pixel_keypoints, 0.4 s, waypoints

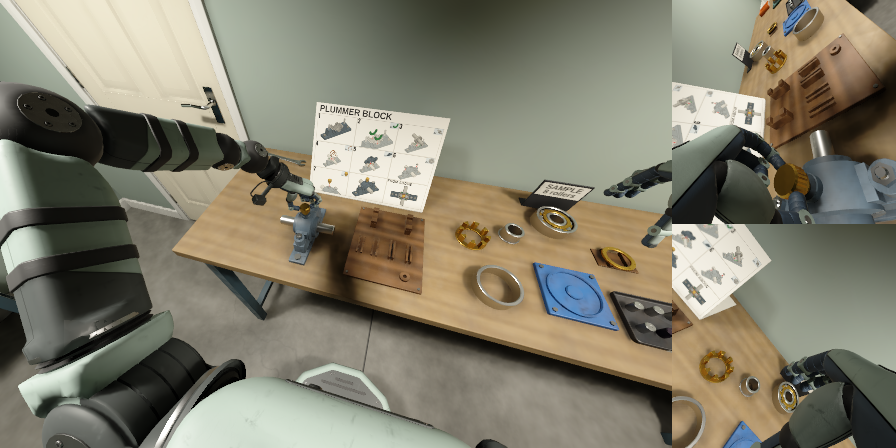R 442 -15 334, 0 62 79, 25 -76 60, 81, tips 13 -10 103, 18 89 104, 3 90 105, -11 90 102. L -87 -43 635, 1 63 78, -98 15 -12, 16, tips 14 -20 91, 14 -58 92, 6 -38 53, -8 -37 47. Base. Head 14 52. Camera 598, 0 -62 -79

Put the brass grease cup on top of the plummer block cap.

R885374500 L462427500464484483472469516t500503500i499495500m500500500r500500500 B500500500
